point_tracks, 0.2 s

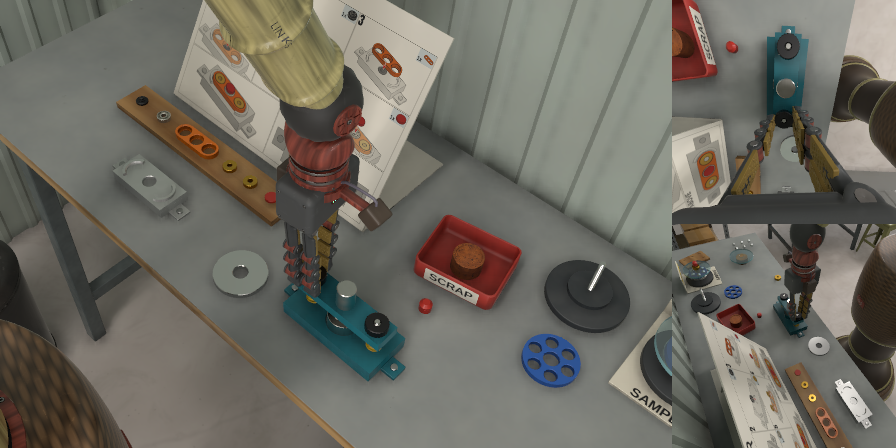R -27 54 965, -5 63 77, -60 60 -53, 28. Camera 867, 4 -63 -77
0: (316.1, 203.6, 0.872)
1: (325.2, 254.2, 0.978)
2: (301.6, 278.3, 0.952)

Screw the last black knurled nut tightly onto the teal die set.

0: (317.1, 202.8, 0.872)
1: (330.3, 260.3, 0.971)
2: (298.6, 270.5, 0.959)
